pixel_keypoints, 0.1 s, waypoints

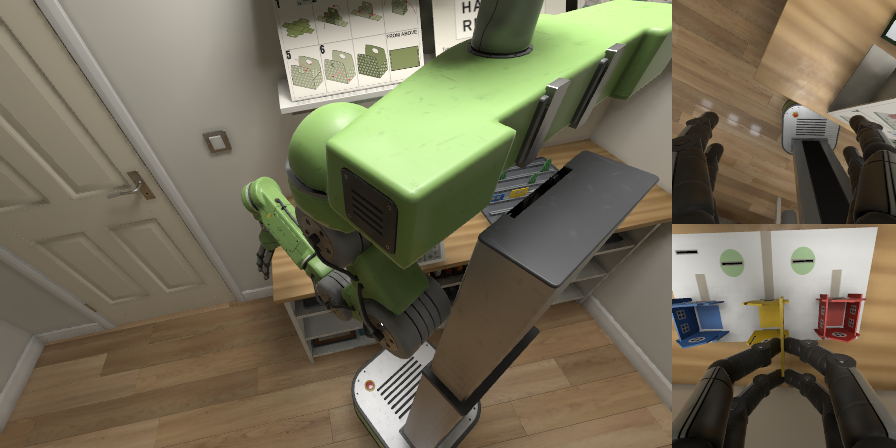R 45 -169 1243, 10 68 73, -97 24 -9, 0, tips 19 -7 146, 18 6 146, -18 5 145, -18 -5 146. L -154 104 906, 10 68 72, 79 -49 36, 126, tips 18 74 147, 18 -74 147, -18 -74 147, -18 74 147. Base. Camera 932, -10 -68 -73

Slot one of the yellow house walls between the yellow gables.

R508403503t500512494i500481490m500484492r500517491 L439511500 B500500500
